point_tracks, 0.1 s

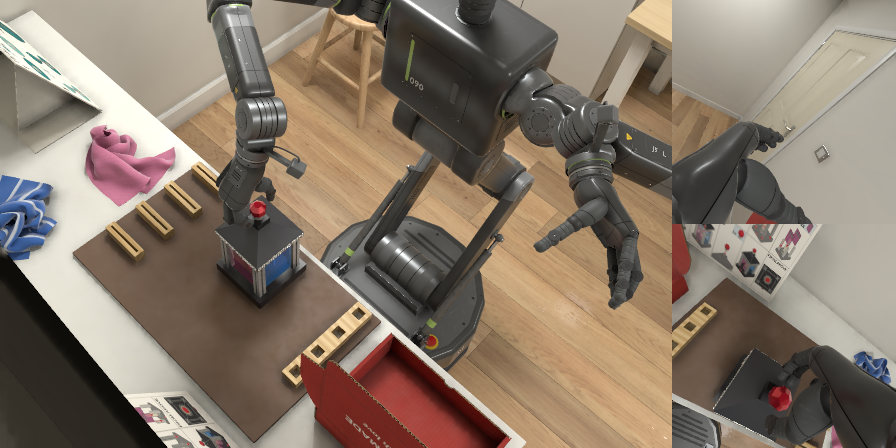R -149 -30 1394, 20 32 92, -70 70 -9, 46, tips 15 16 125, 23 77 126, 6 77 125, -9 40 66, -21 39 60. L 325 61 976, -61 73 -29, -79 -56 26, 96, tips 15 12 123, 21 -106 124, 4 -106 125, -13 -107 122, -28 -104 102. Base. Camera 2205, 5 -55 -84
0: (235.7, 183.3, 1.283)
1: (269.0, 194.7, 1.397)
2: (244.0, 219.2, 1.391)
3: (0.015, 0.016, 0.125)
4: (0.023, 0.077, 0.126)
5: (0.006, 0.077, 0.125)
6: (-0.009, 0.040, 0.066)
7: (-0.021, 0.039, 0.060)
10: (625.2, 203.1, 1.011)
11: (542.3, 244.1, 0.991)
12: (619.0, 294.2, 0.960)
13: (0.015, 0.012, 0.123)
14: (0.021, -0.106, 0.124)
15: (0.004, -0.106, 0.125)
16: (-0.013, -0.107, 0.122)
17: (-0.028, -0.104, 0.102)
base: (0.000, 0.000, 0.000)

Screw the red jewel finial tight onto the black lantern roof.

0: (246.3, 188.5, 1.278)
1: (263.2, 190.5, 1.401)
2: (251.6, 222.7, 1.387)
6: (-0.010, 0.040, 0.067)
10: (625.1, 203.2, 1.011)
11: (542.2, 244.3, 0.991)
12: (619.0, 294.3, 0.960)
